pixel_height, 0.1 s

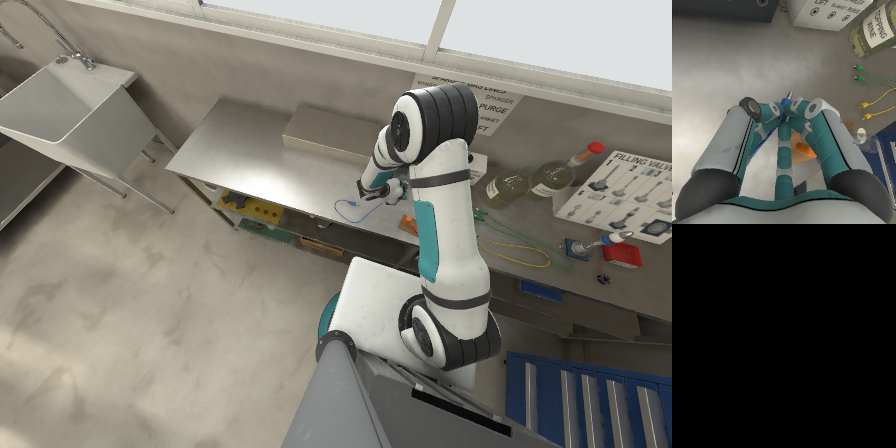R 270 800 495, 65 68 35, 27 23 -94, 13, tips 0 -15 147, 14 -5 146, 8 11 146, -8 13 147, -14 -5 147. Base. Camera 908, 0 92 40, 100 0 0

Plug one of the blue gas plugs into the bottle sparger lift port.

R412189105501484499497t500500500i500500500m500500500r500494498l503505498 B500500500
